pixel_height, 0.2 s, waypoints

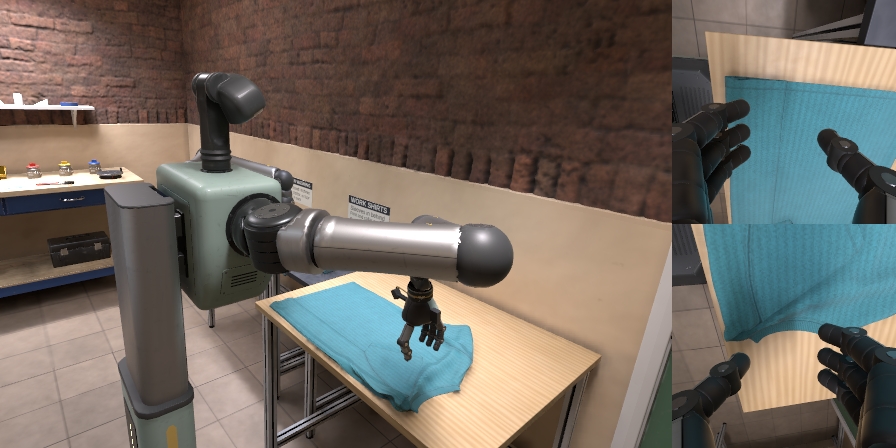R 229 588 882, 9 99 7, 78 -12 61, 59, tips 0 -39 145, 23 38 147, 0 38 147, -23 38 146. L -141 586 1361, 10 99 8, 78 -13 62, 59, tips 0 39 145, 23 -38 147, 0 -38 147, -23 -38 147. Base. Camera 737, 1 30 95, 100 -4 0

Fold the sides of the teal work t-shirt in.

R425337163497500503501t500500500i500499500m500500500r500500500 L297260165497500504501t500500500i500500500m500500500r500500500 B500500500
